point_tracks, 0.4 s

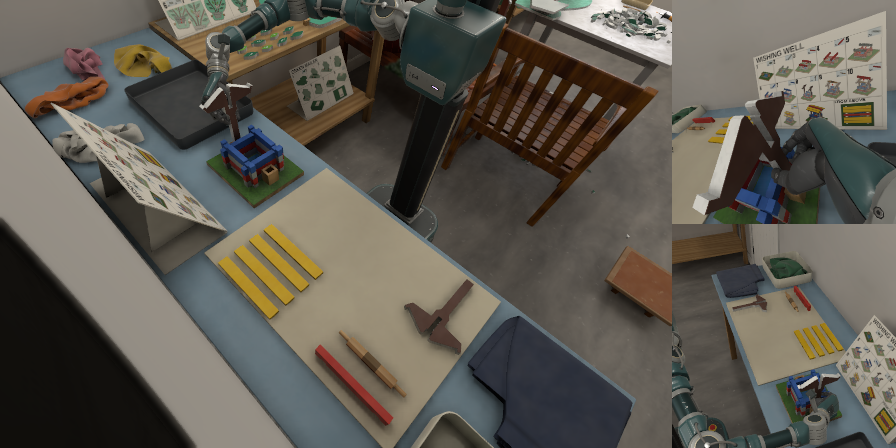R -308 -309 1026, 57 80 18, -68 58 -44, 9, tips 15 30 125, 15 64 125, 7 44 72, -10 40 64, -22 40 57. Base. Camera 835, 6 -57 -82
0: (203.9, 81.8, 1.005)
1: (234.0, 115.3, 1.032)
2: (226.0, 119.8, 1.020)
3: (0.015, 0.030, 0.125)
4: (0.015, 0.064, 0.125)
5: (0.007, 0.044, 0.072)
6: (-0.010, 0.040, 0.064)
7: (-0.022, 0.040, 0.057)
base: (0.000, 0.000, 0.000)

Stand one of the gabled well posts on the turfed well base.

0: (205.3, 86.7, 1.016)
1: (233.8, 120.5, 1.042)
2: (228.4, 123.6, 1.034)
3: (0.015, 0.034, 0.124)
4: (0.016, 0.061, 0.125)
7: (-0.021, 0.040, 0.057)
